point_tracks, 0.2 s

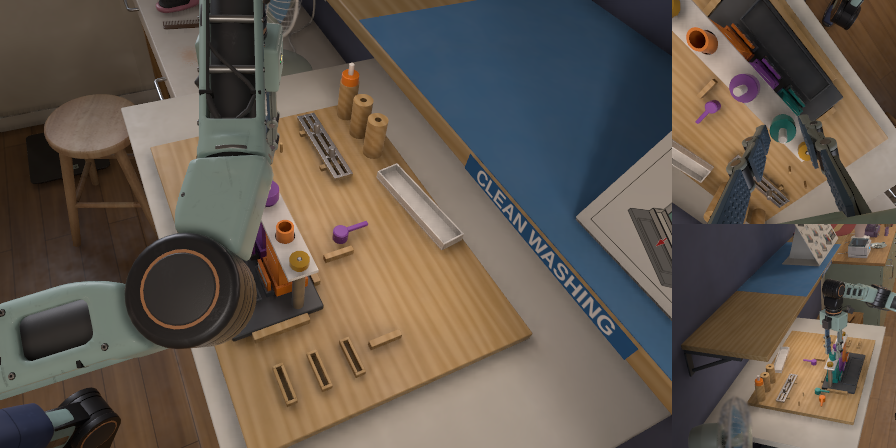R -126 -112 718, -7 61 79, -100 -7 -4, 41. Base. Camera 671, 8 -62 -78
0: (242.7, 76.7, 0.623)
1: (269.9, 148.1, 0.719)
2: (227.7, 144.9, 0.716)
base: (0.000, 0.000, 0.000)

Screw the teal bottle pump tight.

0: (243.1, 77.2, 0.623)
1: (264.8, 148.2, 0.718)
2: (233.6, 145.8, 0.716)
